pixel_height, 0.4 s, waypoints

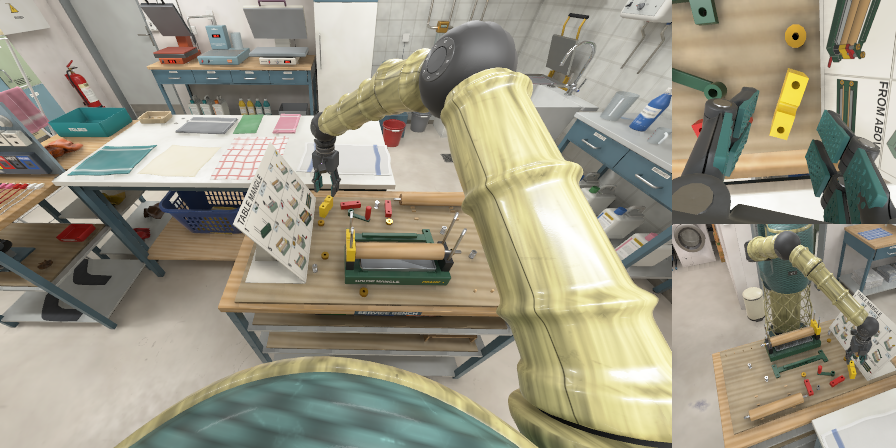R -35 549 738, 0 100 -1, -92 1 39, 56. Base. Camera 684, 0 71 70, 100 0 0

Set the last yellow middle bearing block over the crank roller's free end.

R325190118501500500499 B500500500
